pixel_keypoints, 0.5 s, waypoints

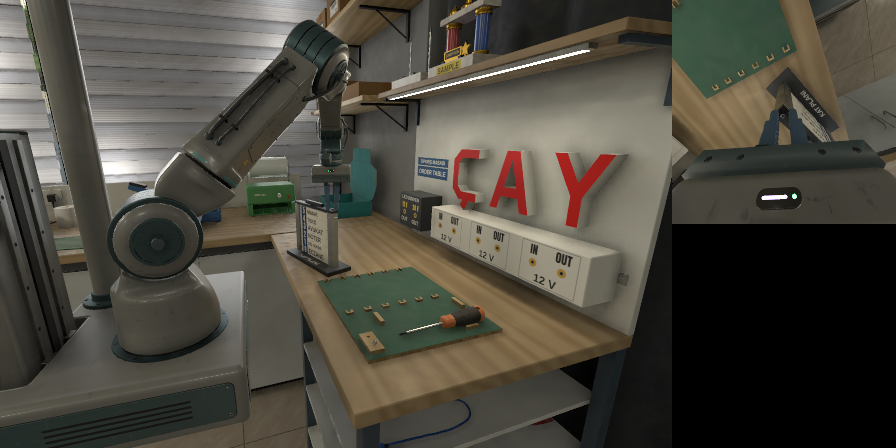R -11 -53 971, 2 97 25, -100 1 5, 14. Base. Camera 1285, -2 -97 -25

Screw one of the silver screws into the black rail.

R494411500498471515493474484 B500500500
